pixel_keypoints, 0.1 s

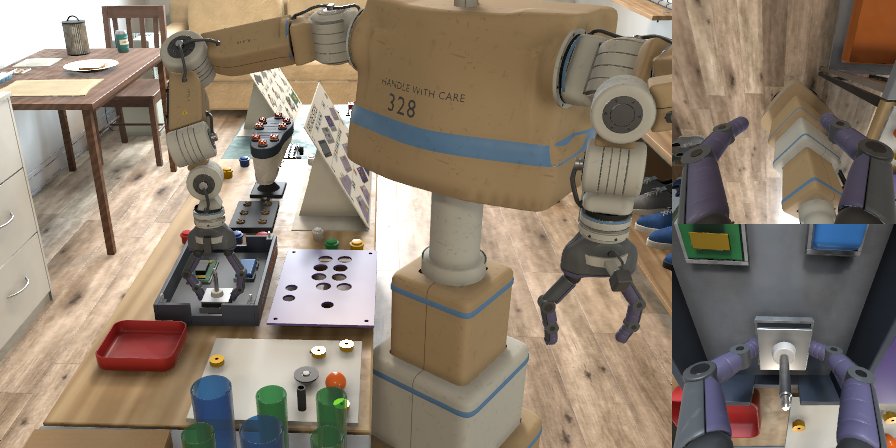R -235 138 1398, 4 94 33, 100 -2 -6, 47, tips 0 -32 144, 0 31 145. L 334 146 936, 2 91 42, -100 3 -1, 78, tips 0 48 146, 0 -47 147. Base. Camera 749, -2 -90 -43

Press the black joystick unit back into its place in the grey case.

R375516499368600499394600499t500533488i500453478 L759542500709663500784660500t500500500i500499500 B500500500
